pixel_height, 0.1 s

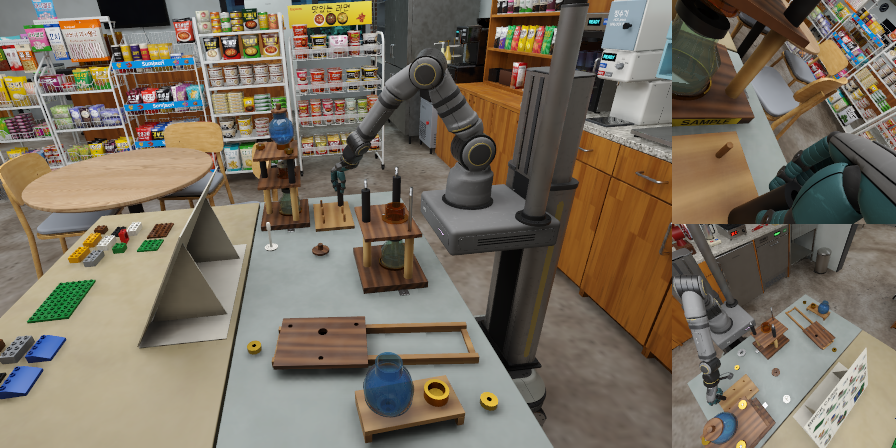R -16 537 1313, 1 100 0, -57 0 83, 18, tips 13 24 105, 17 54 106, 4 55 106. Base. Camera 615, -2 46 89, 100 5 0

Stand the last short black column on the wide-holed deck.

R338188078500500500484t500501500i500497500m500494500 B500500500
